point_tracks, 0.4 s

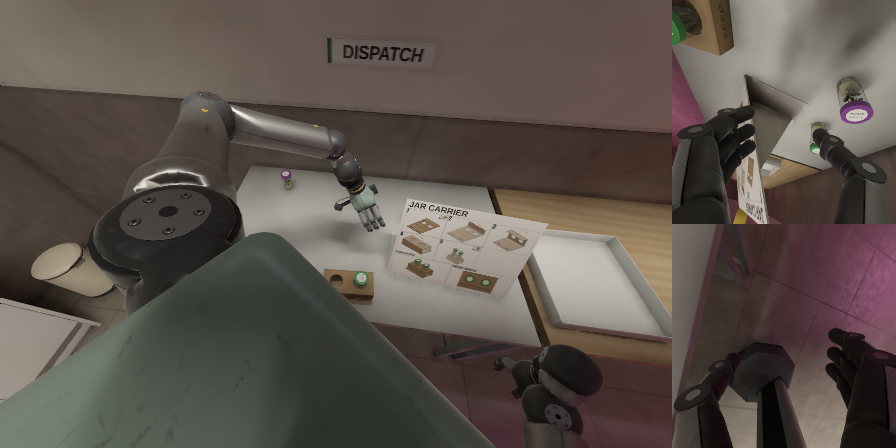R 449 417 551, 19 70 69, 29 63 -72, 101, tips 0 -60 145, 23 58 147, 0 58 147, -23 58 147. L 134 -23 796, 46 60 66, -9 -70 70, 66, tips 0 43 144, 23 -41 146, 0 -41 147, -23 -41 147. Base. Head 45 54. Camera 816, 0 -58 -82
0: (539.3, 382.0, 0.468)
1: (497.8, 365.8, 0.594)
2: (541.2, 423.8, 0.507)
3: (0.000, -0.060, 0.145)
4: (0.023, 0.058, 0.147)
5: (0.000, 0.058, 0.147)
6: (-0.023, 0.058, 0.147)
10: (359.5, 193.5, 0.718)
11: (370.2, 208.6, 0.827)
12: (375.3, 225.2, 0.766)
13: (0.000, 0.043, 0.144)
14: (0.023, -0.041, 0.146)
15: (0.000, -0.041, 0.147)
16: (-0.023, -0.041, 0.147)
base: (0.000, 0.000, 0.000)
head: (0.791, 0.951)

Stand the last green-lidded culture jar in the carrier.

0: (539.5, 382.2, 0.468)
1: (497.8, 365.9, 0.594)
2: (541.2, 423.9, 0.507)
5: (0.000, 0.057, 0.147)
6: (-0.023, 0.057, 0.147)
10: (365.4, 179.7, 0.776)
11: (375.9, 194.9, 0.884)
12: (380.6, 209.9, 0.822)
13: (0.000, 0.043, 0.145)
14: (0.023, -0.042, 0.146)
15: (0.000, -0.042, 0.147)
16: (-0.023, -0.042, 0.147)
